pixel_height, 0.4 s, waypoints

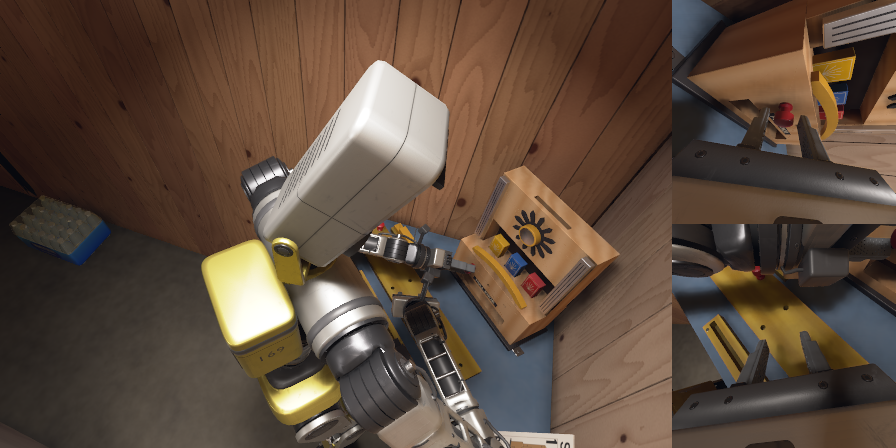R 195 957 486, 7 75 66, 99 0 -11, 44. L 352 923 554, 95 29 -12, 21 -87 -45, 40. Base. Camera 1018, -1 79 61, 100 1 0

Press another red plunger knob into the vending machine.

R408290061 L455268099501501501500 B500500500
